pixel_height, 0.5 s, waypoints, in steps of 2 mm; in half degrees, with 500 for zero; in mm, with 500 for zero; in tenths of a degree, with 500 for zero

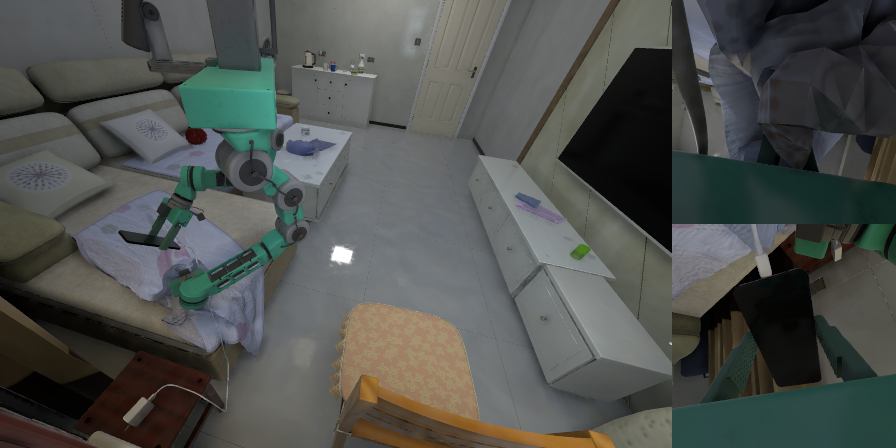R -543 595 585, -45 71 -55, 78 0 -63, 74. L -535 806 620, -58 47 67, -75 0 -66, 8. Base. Camera 1334, 5 63 78, 100 -9 0

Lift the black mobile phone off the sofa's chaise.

R157240369500500500491 L184273264500500500547 B500500500
